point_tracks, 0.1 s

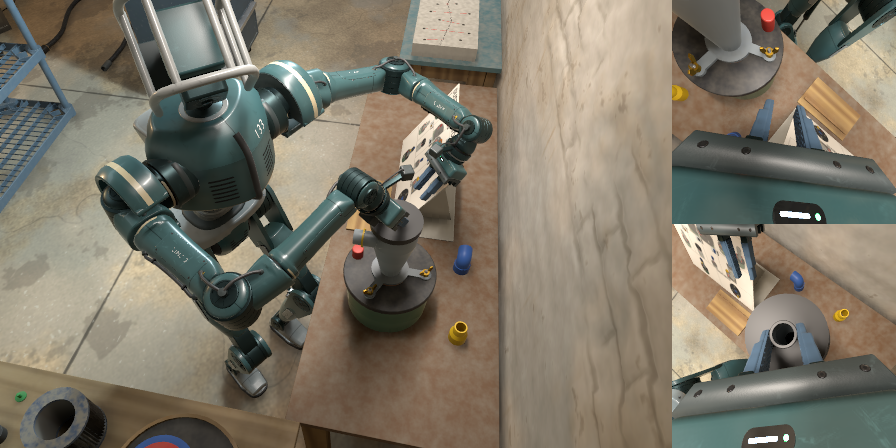R 133 -18 1080, 45 23 86, 63 60 -49, 34. L 224 -87 1272, -51 66 55, -32 -74 59, 29. Base. Camera 1198, -1 -62 -78
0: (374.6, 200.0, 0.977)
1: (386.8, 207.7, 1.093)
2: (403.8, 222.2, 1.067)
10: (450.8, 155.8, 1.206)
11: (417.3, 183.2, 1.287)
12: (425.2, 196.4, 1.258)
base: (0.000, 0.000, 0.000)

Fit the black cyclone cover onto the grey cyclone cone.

0: (376.7, 198.1, 0.976)
1: (392.6, 211.7, 1.085)
2: (398.8, 217.1, 1.075)
10: (451.3, 155.9, 1.206)
11: (417.7, 183.2, 1.287)
12: (425.7, 196.5, 1.258)
